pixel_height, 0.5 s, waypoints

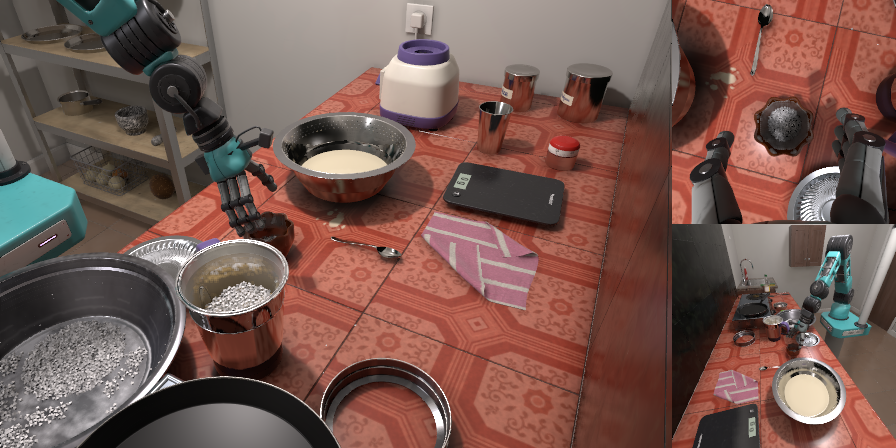R -136 465 680, 43 90 -8, -20 0 -98, 105, tips 0 -61 121, 19 59 123, 0 59 123, -19 59 123. Camera 571, -1 60 80, 100 2 0

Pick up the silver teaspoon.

R259201109500500500501t500498501i500516493m500502501r500516493
